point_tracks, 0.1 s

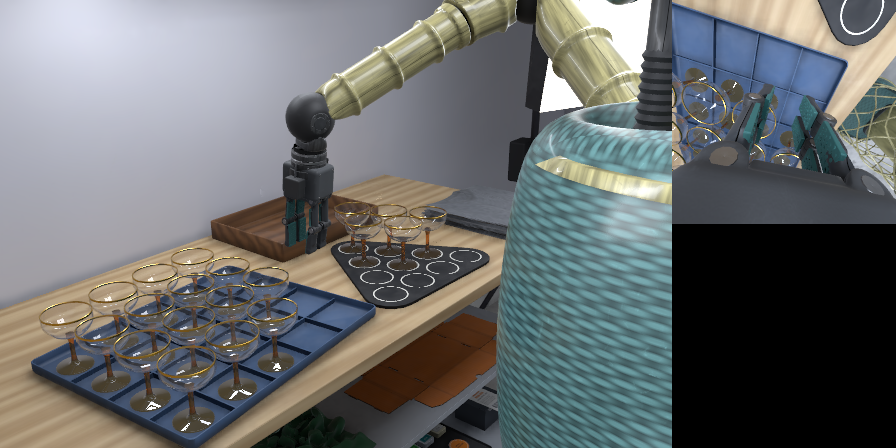R -57 25 1290, -5 91 41, 81 27 -51, 36. Camera 631, -3 -94 -34
0: (307.1, 176.3, 1.241)
1: (293.2, 232.2, 1.304)
2: (316.7, 240.7, 1.275)

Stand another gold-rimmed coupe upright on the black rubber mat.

0: (287.9, 184.1, 1.216)
1: (274.5, 241.1, 1.278)
2: (298.0, 249.8, 1.249)
